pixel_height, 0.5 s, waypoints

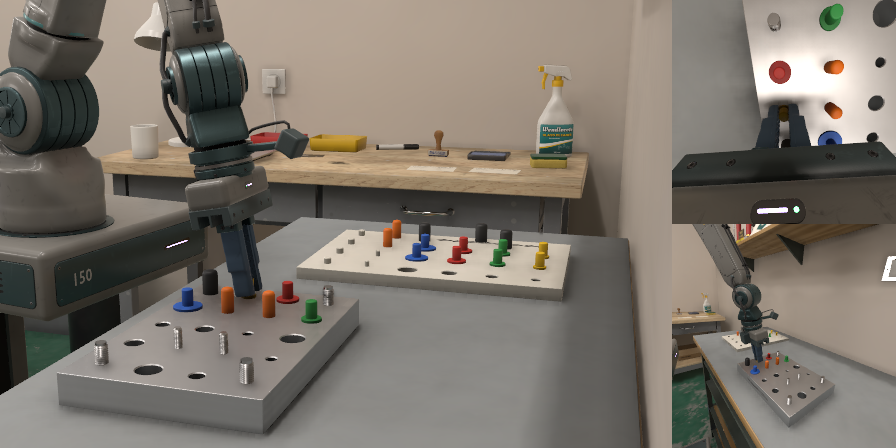R -97 269 915, 17 98 -6, -31 0 -95, 10. Camera 315, 0 22 98, 100 0 0

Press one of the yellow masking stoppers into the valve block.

R247280048500500500521
